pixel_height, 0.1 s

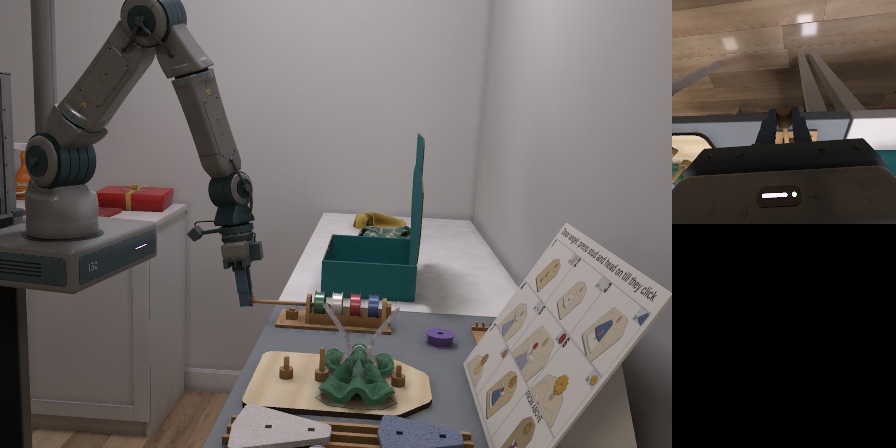R -164 411 1327, 17 98 -9, 7 8 99, 20. Base. Camera 454, 1 18 98, 100 -4 0

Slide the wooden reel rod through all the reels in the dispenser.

R259298043502500499489
